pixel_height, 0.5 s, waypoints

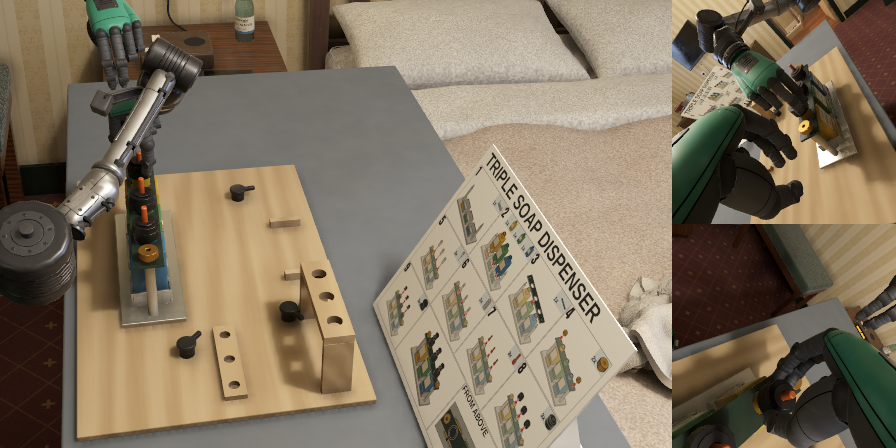R -266 751 1244, 5 100 4, -68 0 73, 27, tips 15 24 124, 24 66 125, 6 68 125, -10 43 56, -22 42 51. L -327 701 1418, 18 96 -23, -37 29 89, 20, tips 15 -29 125, 24 -64 125, 6 -64 126, -10 -40 66, -21 -39 59. Base. Camera 902, 2 56 82, 100 -4 0

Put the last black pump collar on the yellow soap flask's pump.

R137161149500613500485t502516496i499494499m500490496r500500500l501499501 L114077202500500500499t500500500m500500500r500500500l499500499 B500500500
